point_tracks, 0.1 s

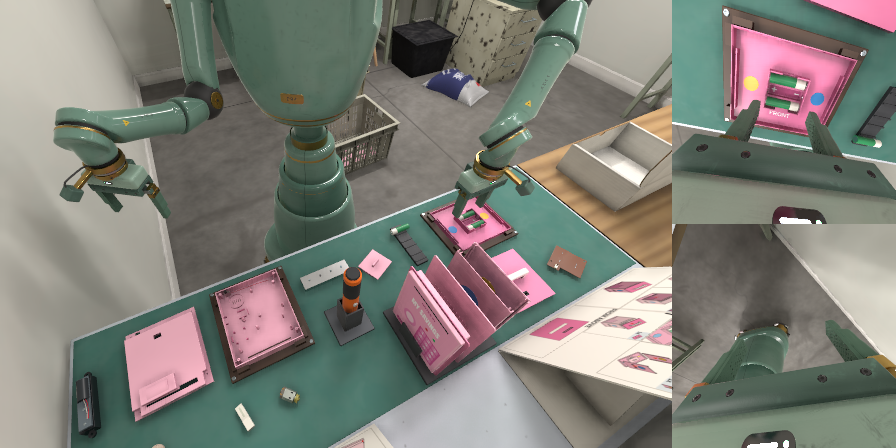R -450 -35 716, -1 62 79, -99 -12 9, 110. L 332 -42 776, 0 62 79, -89 35 -28, 64. Camera 637, 1 -62 -79
0: (110.5, 168.7, 0.622)
1: (166.3, 211.4, 0.711)
2: (113.5, 204.7, 0.722)
10: (486.4, 169.9, 0.682)
11: (454.6, 211.9, 0.765)
12: (480.9, 200.5, 0.788)

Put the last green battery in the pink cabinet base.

0: (110.4, 168.7, 0.622)
1: (166.2, 211.4, 0.711)
2: (113.5, 204.6, 0.722)
10: (479.8, 165.3, 0.663)
11: (447.9, 208.7, 0.746)
12: (475.0, 197.2, 0.769)
